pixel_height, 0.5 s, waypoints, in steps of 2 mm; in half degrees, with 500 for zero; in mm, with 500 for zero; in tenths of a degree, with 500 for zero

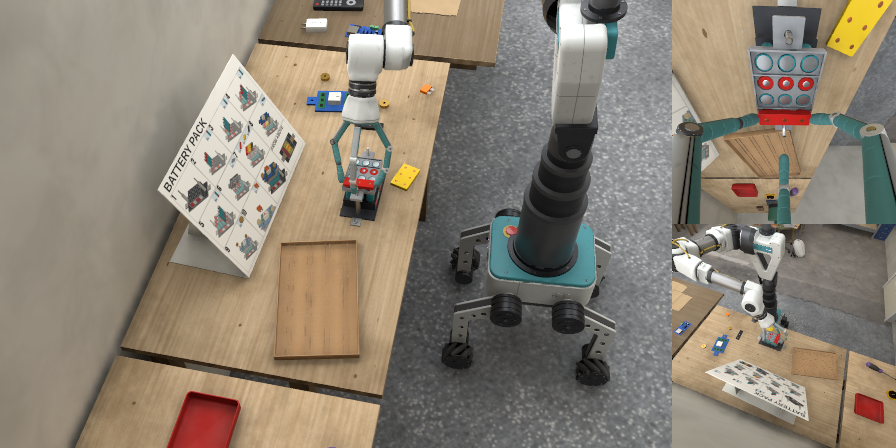R -28 1278 1104, -9 87 -48, 76 -25 -60, 73, tips 0 -45 199, 39 24 200, -33 19 199. Base. Camera 2176, -5 79 61, 100 6 0

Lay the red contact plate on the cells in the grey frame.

R356184447500500500485t500506499i494493499m500500500 B500500500
